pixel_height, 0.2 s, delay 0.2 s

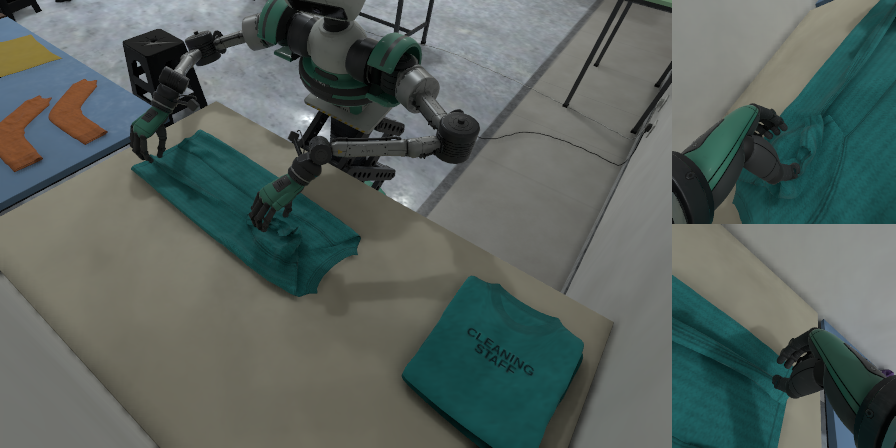R -492 799 942, -10 99 -12, -61 -16 -78, 18, tips 15 30 125, 21 63 125, 4 63 126, -13 63 122, -27 65 110. L -126 787 707, -10 99 -5, 87 11 48, 57, tips 15 -11 124, 21 -82 125, 4 -83 125, -13 -83 122, -27 -85 109. Base. Camera 852, 3 75 66, 100 -5 0

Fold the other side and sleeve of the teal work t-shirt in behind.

R152158052504500496488t500511497i500495499m500496499r500499500l500499500 L266220064502527495501t500500500i500500500m500500500r500500500l500500500 B500500500
